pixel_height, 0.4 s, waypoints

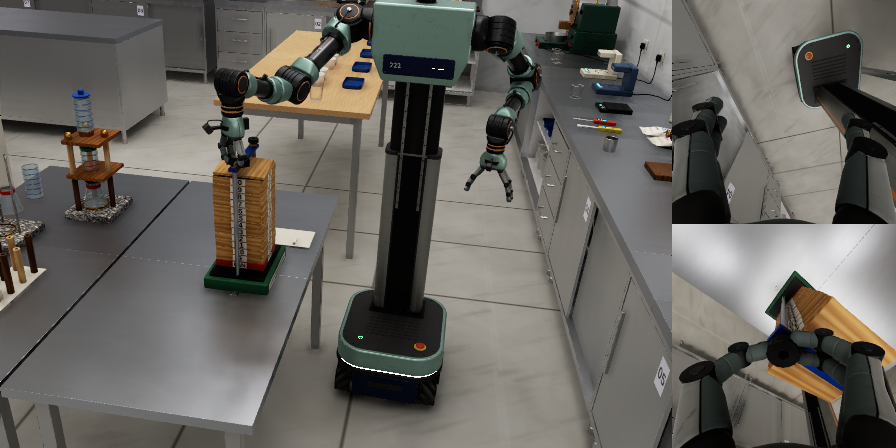R -255 682 1677, 0 100 0, -53 0 85, 20, tips 0 -21 129, 12 14 130, -12 18 131. L 562 878 2016, 0 100 0, -89 0 46, 126, tips 0 75 145, 12 -74 147, -12 -74 147. Base. Camera 1085, 2 45 89, 100 -4 0

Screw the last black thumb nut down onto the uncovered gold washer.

R233164404500524500485t500514492i500490494m500484493 L488191207500499500500 B500500500
